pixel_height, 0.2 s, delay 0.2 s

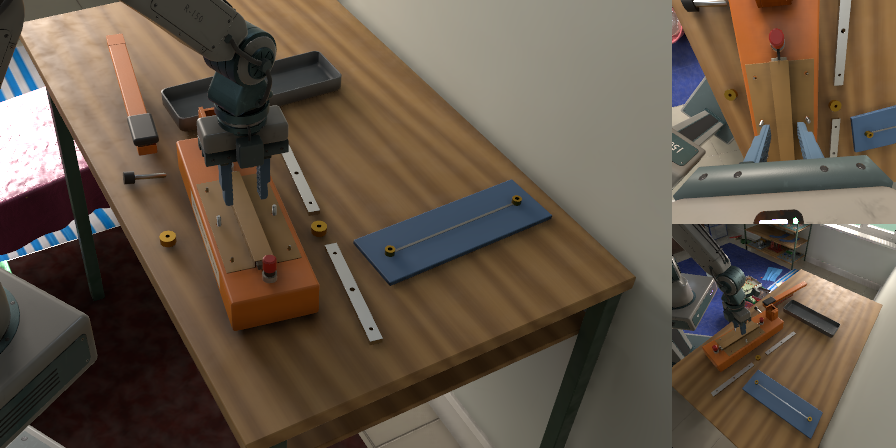R -94 798 930, 0 100 0, 94 0 33, 37. Base. Camera 909, 3 68 74, 100 -4 0

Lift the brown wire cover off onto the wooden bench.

R245194105500500500500 B500500500
